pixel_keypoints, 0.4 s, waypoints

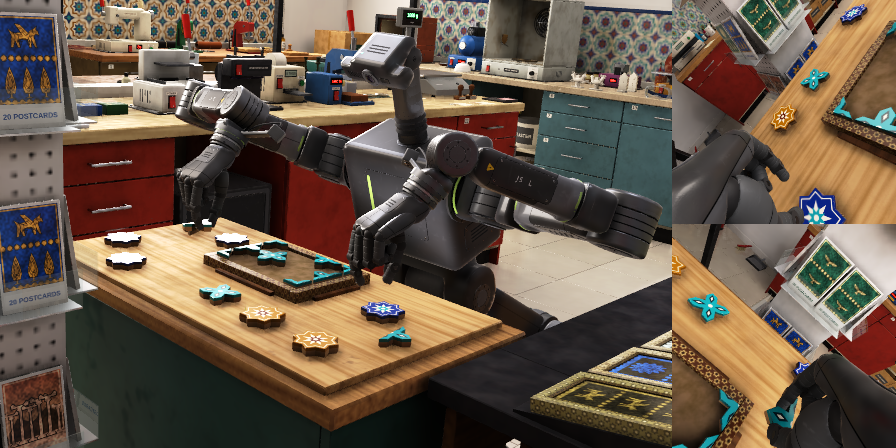R -238 -5 1523, -7 96 26, -63 16 -76, 6, tips 15 32 124, 16 61 125, 7 45 63, -10 41 57, -22 40 52. L 59 81 1295, -7 96 27, 93 -3 36, 18, tips 15 -24 124, 15 -70 126, 7 -44 74, -10 -40 66, -22 -39 60. Base. Camera 489, 7 -96 -26

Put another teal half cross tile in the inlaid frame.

R392404483390501482388505482t502516494i502484494m500500500r500502499l500501499 L572509434572622443556632427t500500500i500500500m500500500r500500501l500501500 B499500500
